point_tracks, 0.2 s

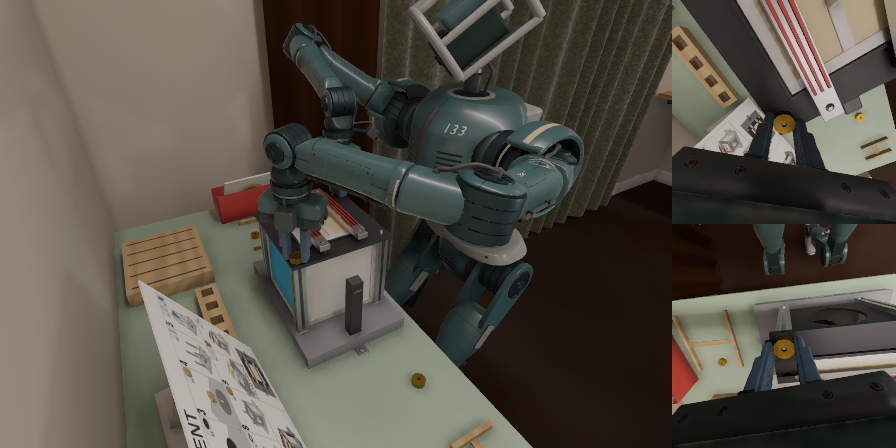R 5 -85 920, -1 84 54, 57 45 -69, 25. L -74 54 704, 0 84 54, 96 15 -23, 25. Base. Camera 626, 0 -84 -54
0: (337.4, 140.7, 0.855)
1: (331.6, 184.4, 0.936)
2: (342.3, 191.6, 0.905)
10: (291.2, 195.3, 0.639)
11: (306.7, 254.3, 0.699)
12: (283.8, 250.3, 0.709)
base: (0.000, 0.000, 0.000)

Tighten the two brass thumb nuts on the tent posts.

0: (337.9, 140.6, 0.856)
1: (333.8, 184.9, 0.934)
2: (340.2, 191.1, 0.907)
10: (291.6, 194.4, 0.640)
11: (303.7, 254.0, 0.698)
12: (286.9, 249.4, 0.710)
